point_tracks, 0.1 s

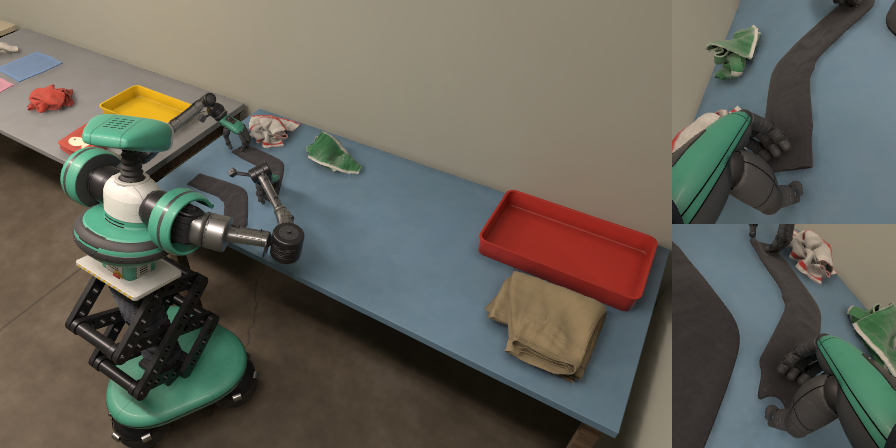R -267 -104 1992, -4 72 69, 9 -68 72, 40, tips 15 19 124, 21 74 126, 4 74 125, -13 75 121, -28 77 109. L -413 -320 2228, 1 77 64, -97 -16 21, 39, tips 15 -19 124, 21 -74 125, 4 -74 125, -12 -75 122, -28 -77 109. Base. Camera 1296, -3 -73 -68
0: (261.7, 169.7, 1.909)
1: (261.9, 200.5, 1.970)
2: (264.8, 190.1, 2.013)
3: (0.015, 0.019, 0.124)
4: (0.021, 0.074, 0.126)
5: (0.004, 0.074, 0.125)
6: (-0.013, 0.075, 0.121)
7: (-0.028, 0.077, 0.109)
10: (232.0, 120.7, 2.152)
11: (229.3, 145.5, 2.234)
12: (242.5, 147.3, 2.222)
13: (0.015, -0.019, 0.124)
14: (0.021, -0.074, 0.125)
15: (0.004, -0.074, 0.125)
16: (-0.012, -0.075, 0.122)
17: (-0.028, -0.077, 0.109)
base: (0.000, 0.000, 0.000)

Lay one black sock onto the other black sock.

0: (261.9, 170.2, 1.911)
1: (262.0, 201.0, 1.971)
2: (265.0, 190.6, 2.015)
4: (0.021, 0.074, 0.125)
5: (0.004, 0.075, 0.125)
6: (-0.012, 0.076, 0.122)
10: (232.2, 121.3, 2.154)
11: (229.3, 146.0, 2.237)
12: (242.6, 147.8, 2.224)
13: (0.015, -0.020, 0.124)
16: (-0.012, -0.074, 0.122)
